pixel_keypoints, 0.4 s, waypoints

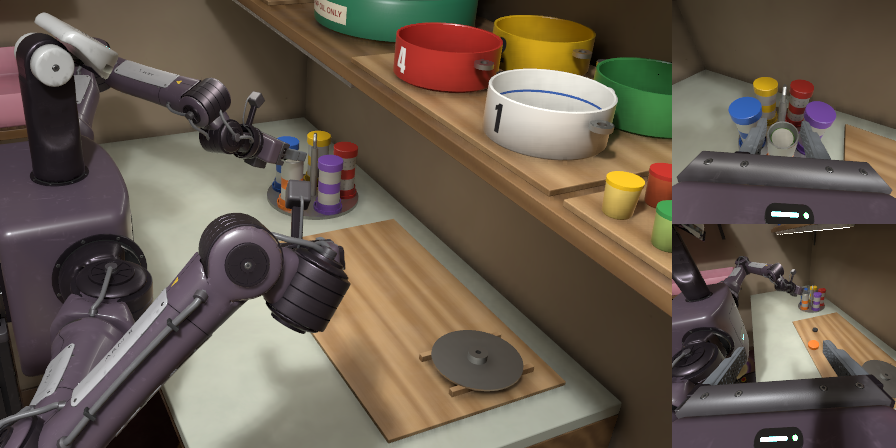R -77 33 939, -24 -15 96, 97 -7 23, 110. L -96 -155 1644, 61 7 79, 72 38 -58, 48. Base. Camera 827, 5 -87 -50

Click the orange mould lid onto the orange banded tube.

R454569500 L416372497466393497444377497 B500500500
